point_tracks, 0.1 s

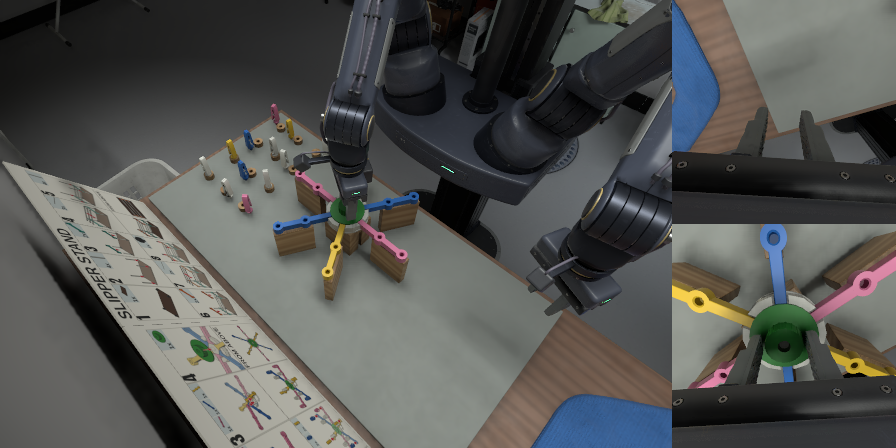R 25 -41 846, 1 57 82, -23 -80 55, 44. L 339 119 647, 2 56 83, -37 -77 53, 32. Base. Camera 817, -2 -56 -83
0: (347.3, 165.0, 0.747)
1: (350.6, 215.8, 0.828)
2: (342.9, 192.3, 0.864)
10: (580.4, 260.5, 0.547)
11: (533.7, 282.6, 0.660)
12: (554.5, 310.5, 0.633)
base: (0.000, 0.000, 0.000)

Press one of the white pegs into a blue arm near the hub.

0: (346.1, 159.8, 0.736)
1: (349.3, 211.7, 0.818)
2: (342.0, 188.0, 0.853)
10: (580.3, 260.5, 0.547)
11: (533.6, 282.6, 0.660)
12: (554.4, 310.5, 0.633)
